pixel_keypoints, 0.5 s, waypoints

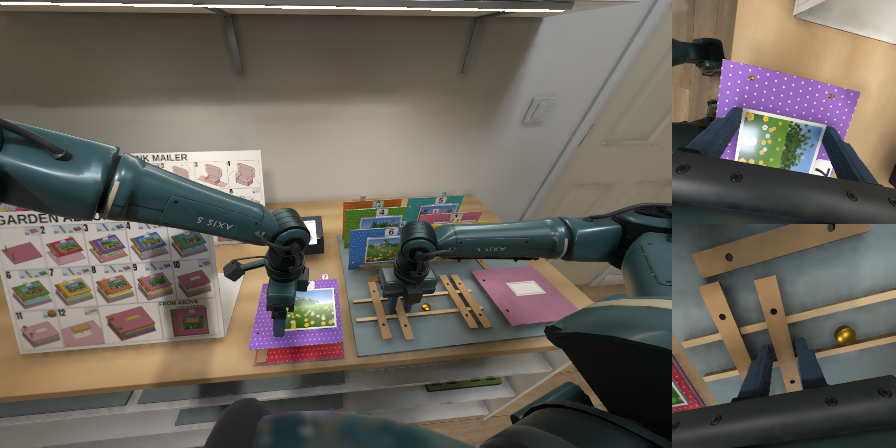R 153 198 539, 1 80 61, 100 -6 7, 28. L -114 177 477, -18 79 59, -7 -61 79, 94. Base. Camera 512, 0 -80 -61

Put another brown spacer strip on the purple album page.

R571572500557621502567620498 L448567504448592496442659513 B500500500
